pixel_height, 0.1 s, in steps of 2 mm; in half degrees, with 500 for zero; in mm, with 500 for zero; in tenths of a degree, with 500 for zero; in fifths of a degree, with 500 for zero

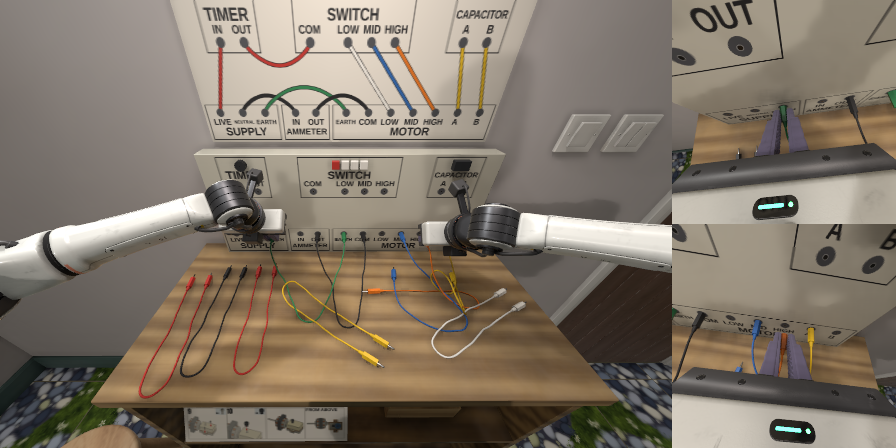R 243 378 471, 0 68 74, 100 0 0, 12. L -177 383 488, -1 77 64, 100 0 1, 12. Base. Head 1 35. Camera 1323, 0 57 82, 100 0 0

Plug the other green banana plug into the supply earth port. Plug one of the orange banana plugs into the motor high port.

R424238471500499500488 L271235470501500500488 B500500500
